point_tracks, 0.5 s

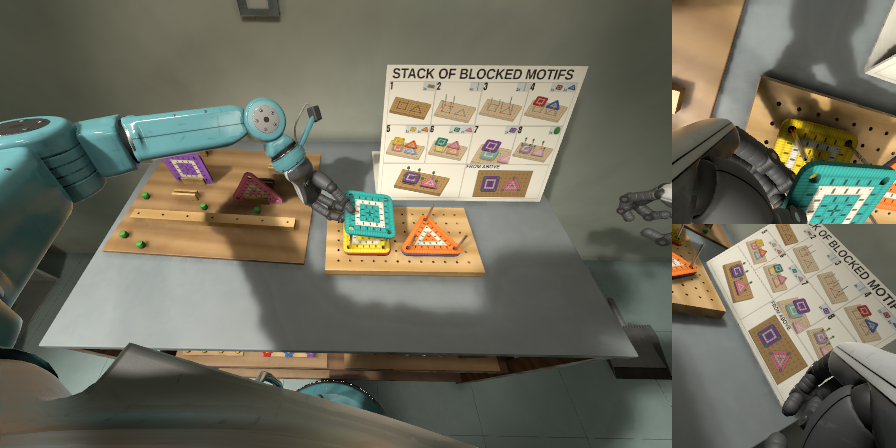R 552 6 485, -7 48 87, -50 -77 39, 9, tips 18 30 107, 18 64 107, 7 43 74. L 24 -26 517, 84 54 -9, 22 -48 -85, 0, tips 15 -38 123, 24 -53 125, 6 -54 124. Base. Head 14 55. Camera 522, 0 -57 -82
0: (718.5, 187.4, 0.380)
1: (638.8, 232.5, 0.479)
2: (623.9, 220.2, 0.490)
3: (0.018, 0.030, 0.107)
4: (0.018, 0.064, 0.107)
5: (0.007, 0.043, 0.074)
10: (297.2, 178.2, 0.528)
11: (348.4, 207.1, 0.509)
12: (345.7, 212.4, 0.526)
13: (0.015, -0.038, 0.123)
14: (0.024, -0.053, 0.125)
15: (0.006, -0.054, 0.124)
base: (0.000, 0.000, 0.000)
head: (0.244, 0.960)

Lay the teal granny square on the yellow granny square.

0: (718.3, 187.2, 0.380)
1: (638.8, 232.4, 0.479)
2: (623.8, 220.0, 0.490)
3: (0.018, 0.029, 0.107)
5: (0.007, 0.044, 0.073)
10: (298.0, 182.8, 0.538)
11: (348.3, 211.4, 0.519)
12: (345.7, 216.4, 0.536)
13: (0.017, -0.053, 0.118)
14: (0.022, -0.044, 0.121)
15: (0.006, -0.047, 0.120)
head: (0.243, 0.960)
